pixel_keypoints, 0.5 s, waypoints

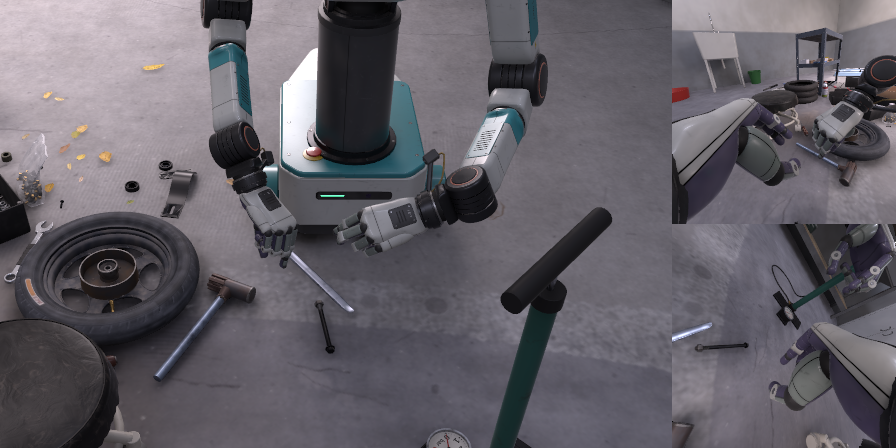R -116 61 1488, -13 87 47, 79 38 -48, 14, tips 15 24 121, 15 70 123, 6 36 87, -9 32 78, -18 32 70. L 24 16 1364, -58 33 74, 75 -15 65, 30, tips 15 -23 122, 24 -68 123, 6 -67 123, -9 -32 79, -18 -32 71. Camera 1216, 4 -76 -65

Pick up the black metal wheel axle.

R427421409423497430427517420t501500500i500500500m500500500r500500500l500500500 L516508584508563573489567587t500494500i500502500m499502500r500500499l501500500
